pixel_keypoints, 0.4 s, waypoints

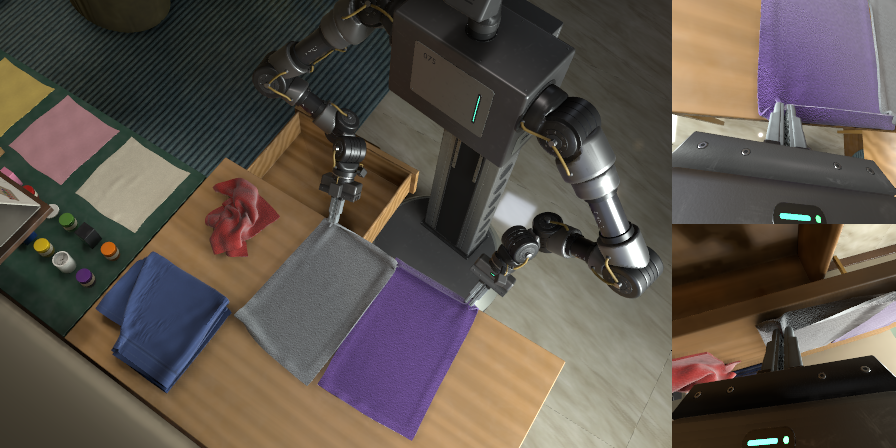R -6 -17 1853, -21 91 36, 87 34 -35, 4. L 363 204 1731, -50 73 46, -75 -63 20, 4. Base. Camera 2482, -3 -45 -89

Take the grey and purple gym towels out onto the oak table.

R508428504496485502500487504 L663558505634602504638608505 B500500500
